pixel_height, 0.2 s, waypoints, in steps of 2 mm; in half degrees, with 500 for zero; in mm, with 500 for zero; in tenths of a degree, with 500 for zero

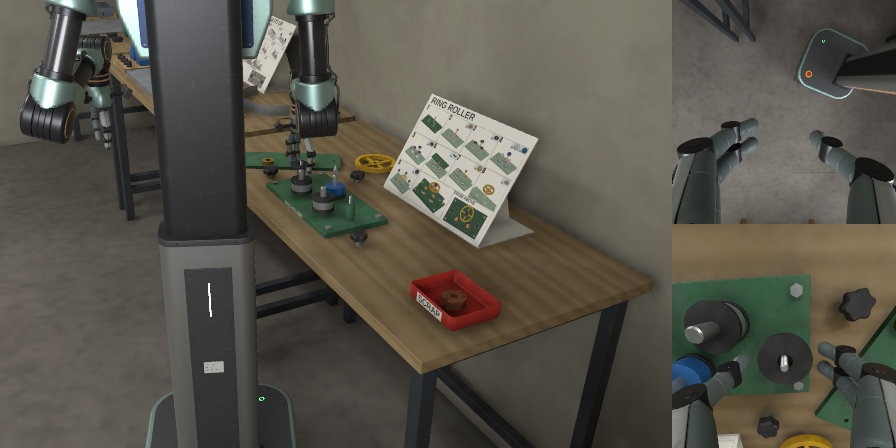R -78 751 1890, 0 100 -1, -49 0 87, 74, tips 0 -46 145, 12 45 147, -12 45 147. L -589 646 1757, 0 100 0, 45 0 -89, 55, tips 0 37 145, 12 -35 147, -12 -36 147. Base. Camera 1687, 1 45 89, 100 -3 0

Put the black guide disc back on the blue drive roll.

R301162468500500500491t500505500i500495500m500495500 L104138520500500500501t500501500i500499500m500500500 B500500500
